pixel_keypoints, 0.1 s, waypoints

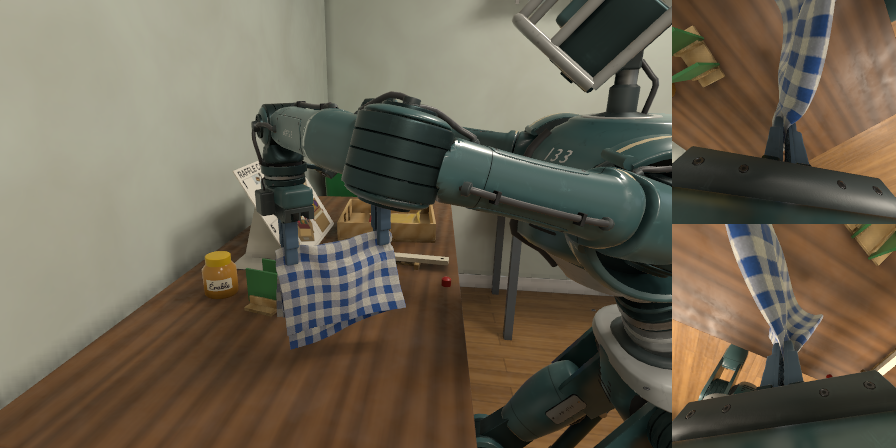R 80 24 772, 4 96 27, -44 -23 87, 3. L -75 52 702, 3 95 30, 45 25 -86, 4. Base. Camera 1248, -3 -95 -30

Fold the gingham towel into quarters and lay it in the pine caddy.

R534400559538496562532494552 L455421520464531522458527512 B500500500
